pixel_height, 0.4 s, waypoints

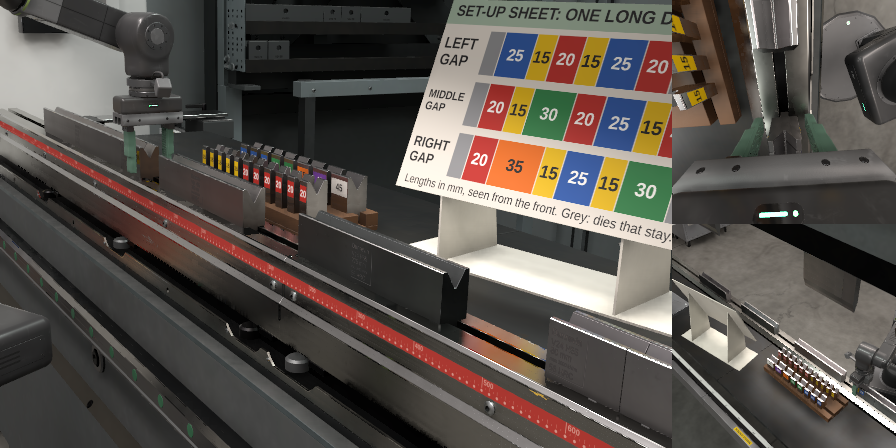R -321 290 1488, 0 100 0, -83 0 -56, 55. Base. Camera 339, 1 25 97, 100 -3 0

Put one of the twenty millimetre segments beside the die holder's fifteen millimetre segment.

R150134101500500500500
